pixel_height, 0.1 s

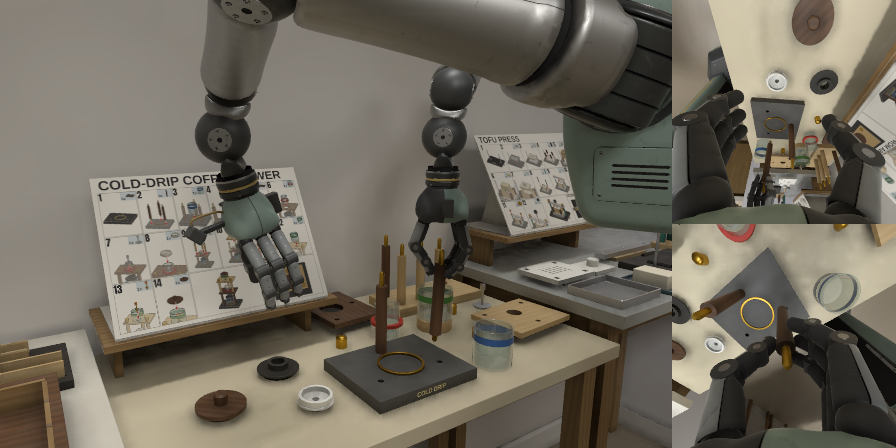R 187 260 895, 0 100 0, 100 0 3, 17, tips 0 -17 145, 23 12 146, 0 18 148, -23 12 146. L -107 244 757, 22 97 14, -53 0 85, 90, tips 0 55 145, 23 -53 147, 0 -53 147, -23 -53 147. Base. Camera 466, 0 20 98, 100 1 0

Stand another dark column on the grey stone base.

R440279183500500500485t500505498i500501500m500491497r500501500 L267282222500500500499t500500500i500500500m500500500r500500500 B500500500
